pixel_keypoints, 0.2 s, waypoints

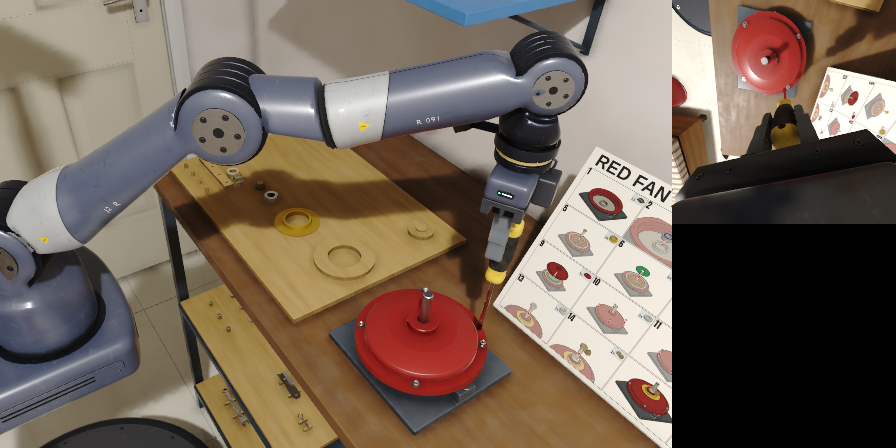R 206 22 740, -3 78 62, 48 -54 70, 31. Base. Camera 715, 3 -78 -62

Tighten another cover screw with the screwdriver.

R684414516661547518664518511 B500500500
